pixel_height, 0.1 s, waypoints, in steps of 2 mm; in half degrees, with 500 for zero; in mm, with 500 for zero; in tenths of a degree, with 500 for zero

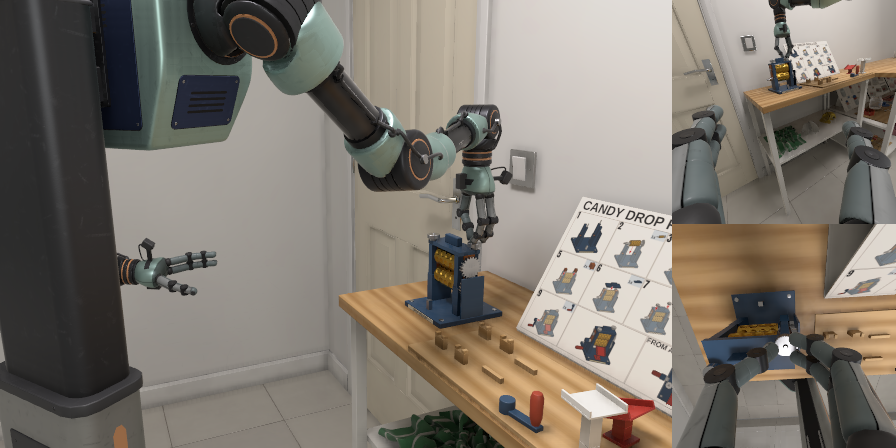R 287 305 1165, 1 100 0, 38 -1 -93, 11, tips 0 -15 145, 12 13 147, -12 14 147. L -315 408 1244, 100 2 -9, -10 19 -98, 126, tips 0 75 145, 12 -74 147, -12 -74 147. Base. Camera 1339, 0 23 97, 100 2 0

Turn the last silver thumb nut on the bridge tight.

R474236514501577500501t500500500i500502500m500500500 L200273465502500501500 B500500500
